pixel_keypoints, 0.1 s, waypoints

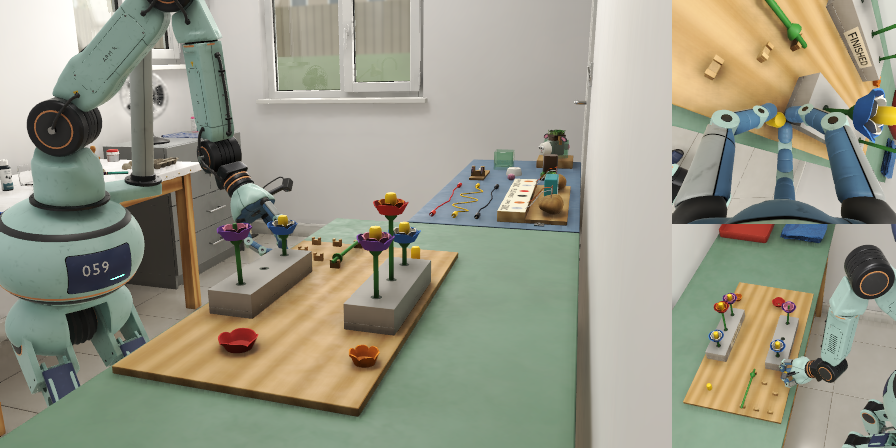R -116 48 1284, 54 79 -30, -34 -12 -93, 14, tips 0 -18 146, 9 5 144, -13 9 146. Base. Camera 406, -3 -97 -25

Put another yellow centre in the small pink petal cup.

R408439486440509482436506492t500505498i498499499m504494498 B500500500
